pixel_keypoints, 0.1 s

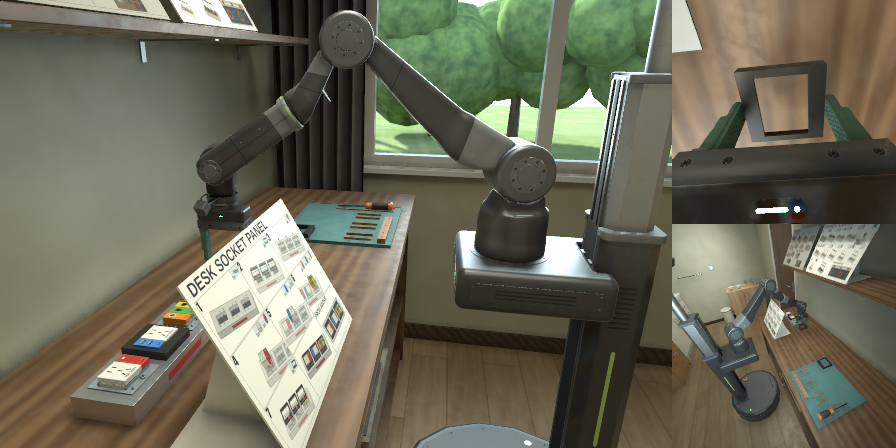R -251 76 1156, 0 95 33, -98 -7 20, 85. Base. Camera 541, 0 -95 -32

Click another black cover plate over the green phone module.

R371487443396567446356562444 B500500500
